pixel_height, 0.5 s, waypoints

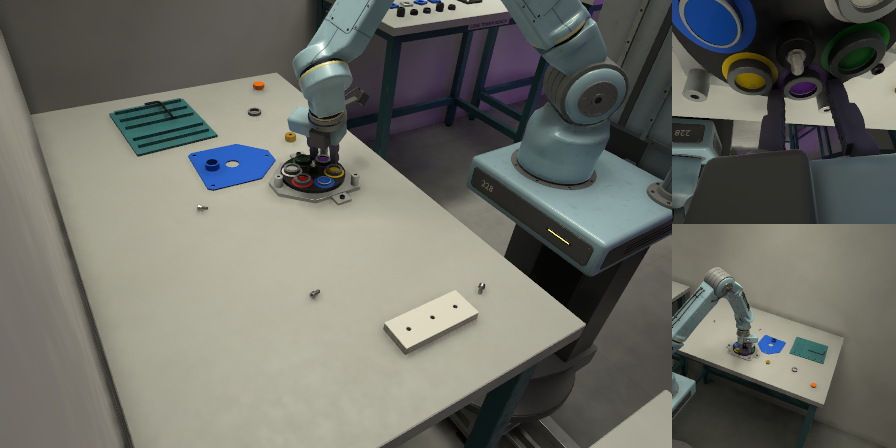R 22 508 845, 13 96 24, -88 0 48, 35. Base. Camera 543, 4 62 78, 100 -6 0

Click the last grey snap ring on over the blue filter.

R325143053495500503500 B500500500
